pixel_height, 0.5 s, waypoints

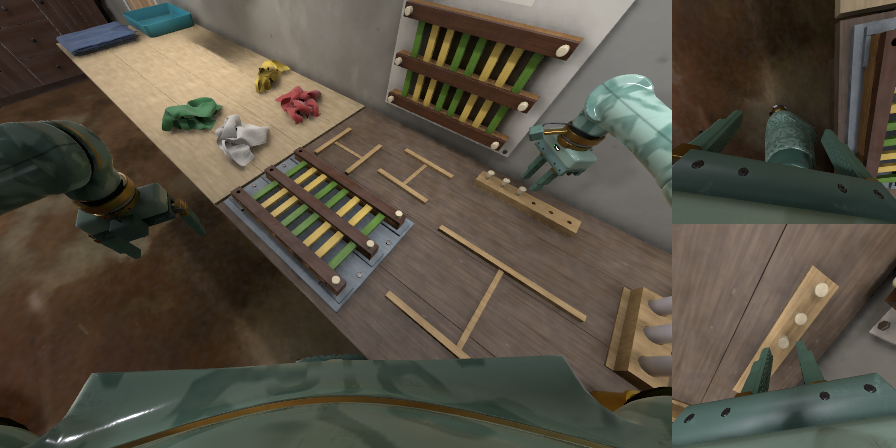R 519 437 418, 0 100 1, -3 -1 100, 34. L -333 390 213, 0 100 0, 91 0 42, 110. Base. Camera 518, 0 84 54, 100 0 0

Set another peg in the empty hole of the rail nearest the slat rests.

R522188048 L167239128 B500500500
